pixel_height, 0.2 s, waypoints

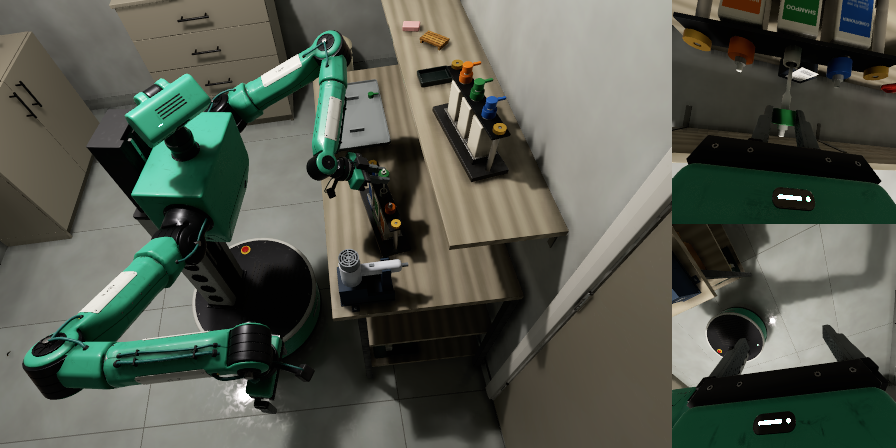R -221 919 234, 0 100 0, -11 0 -99, 110. L 42 1005 853, 83 51 20, -23 -1 97, 32. Base. Camera 1250, -8 82 56, 99 10 0

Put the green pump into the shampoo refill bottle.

R275379330500500500500 L382179224500500500494 B500499500
